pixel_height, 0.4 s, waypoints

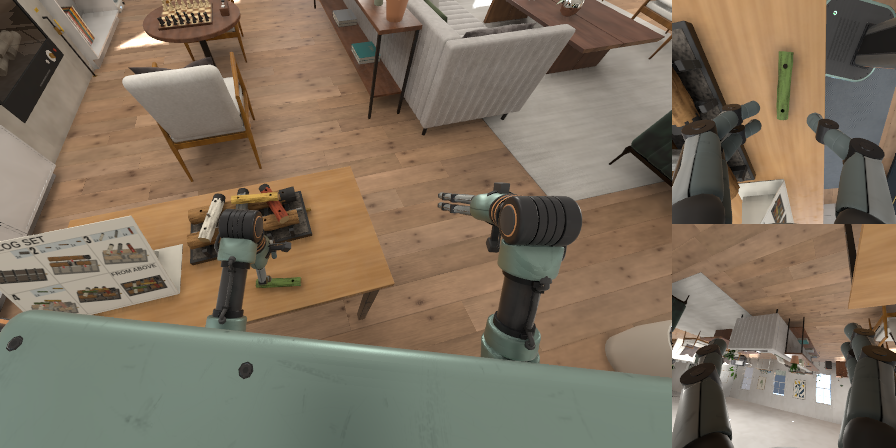R 318 469 334, 18 72 66, -98 16 10, 126, tips 0 -75 146, 12 74 147, -12 74 147. L -198 685 259, 0 100 0, 5 0 -100, 51, tips 0 34 145, 12 -34 146, -12 -34 147. Base. Camera 847, -1 86 50, 100 1 0

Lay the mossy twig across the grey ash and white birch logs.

R476200378500500500500i500500500m500500500 L274274083500501500486t500490499i500508500m500509499 B500500500
